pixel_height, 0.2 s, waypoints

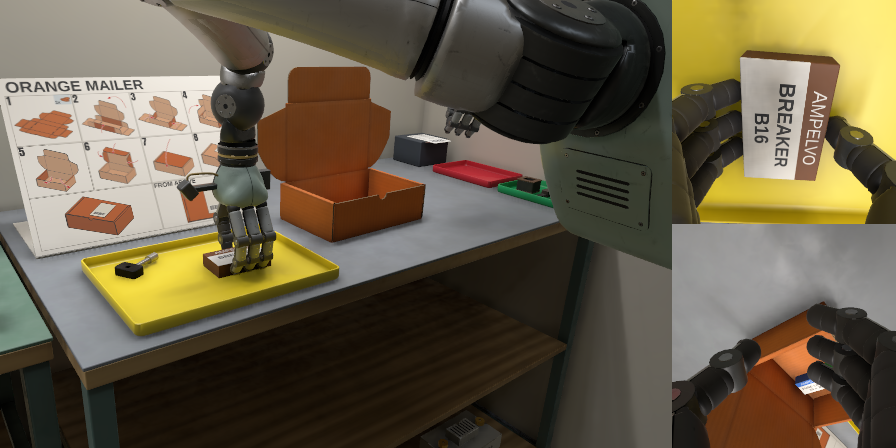R 257 174 1155, -19 98 7, 17 10 -98, 32, tips 0 -26 145, 23 24 147, 0 24 147, -23 24 147. L -139 342 812, -1 100 -1, -60 0 80, 53, tips 0 37 145, 23 -36 147, 0 -35 147, -23 -35 147. Base. Camera 367, 2 33 94, 100 -5 0

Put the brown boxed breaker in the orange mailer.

R455123193500500500499t500500500i500500500m500500500r500500500 L237252026500501500485t500494499i500501500m500502500r500502500 B500500500
